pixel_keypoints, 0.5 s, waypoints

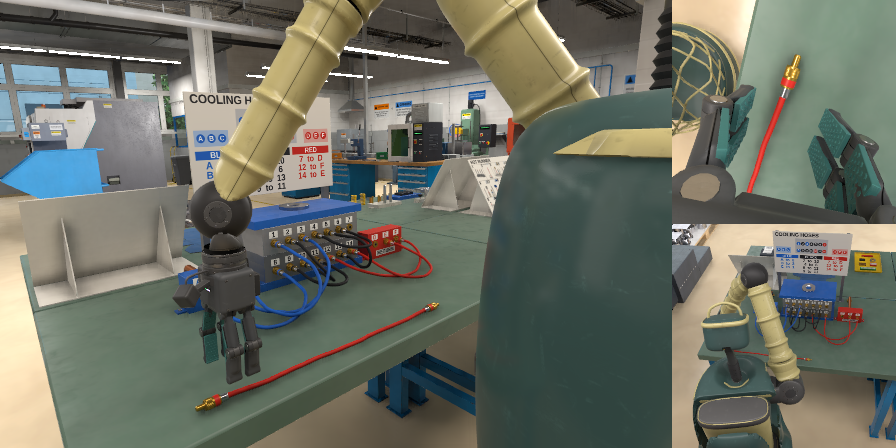R -162 207 625, 1 98 19, -66 -14 74, 64. Base. Camera 391, -3 -98 -21

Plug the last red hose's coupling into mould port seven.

R392603501403722522390704479 B500500500
